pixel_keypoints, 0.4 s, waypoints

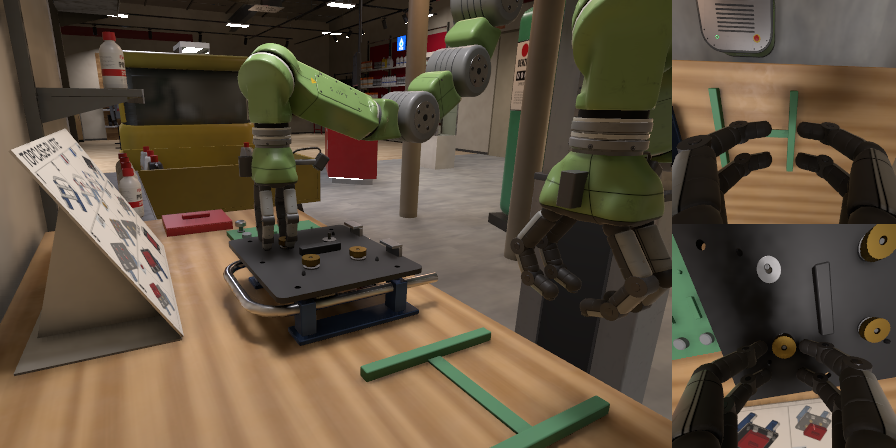R -100 21 701, 0 96 27, 30 26 -92, 34, tips 18 -26 146, 18 25 147, -18 23 147, -18 -23 147. L 239 79 414, 0 96 27, 47 24 -85, 24, tips 18 20 131, 18 -20 131, -18 -20 131, -18 20 130. Base. Camera 302, 0 -96 -28

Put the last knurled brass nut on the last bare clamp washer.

R436382577437478570433488578t500501500i500500500m500502500r500499500 L761438500765634495718604504t500501499i500500500m500499500r500501500 B500500500
